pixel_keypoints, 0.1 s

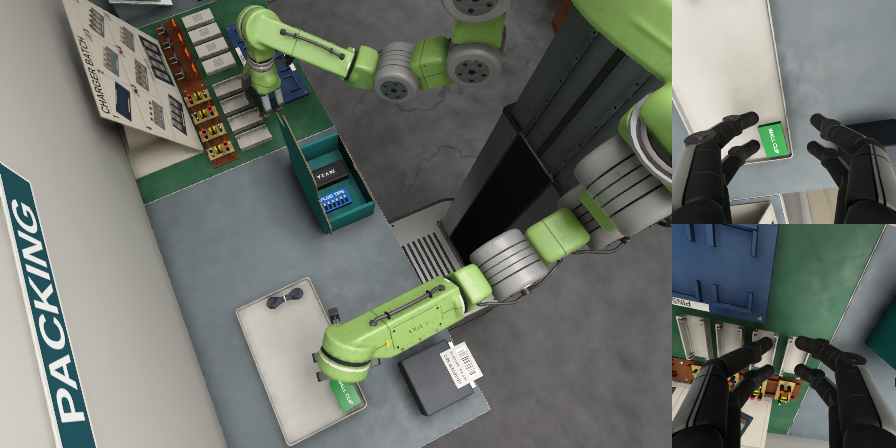R -188 -309 1170, -11 40 91, 62 74 -25, 24, tips 18 -20 146, 18 20 147, -18 20 147, -18 -20 147. L 21 282 933, 2 34 94, 97 -25 7, 57, tips 18 37 147, 18 -36 147, -18 -37 146, -18 36 146. Base. Camera 1886, -2 -36 -93

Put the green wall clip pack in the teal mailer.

R425273500421312501433332499i500500500m500500499r500500500 L506739485524726490487754483t500500500i500500500m500499500r500501500 B500500500
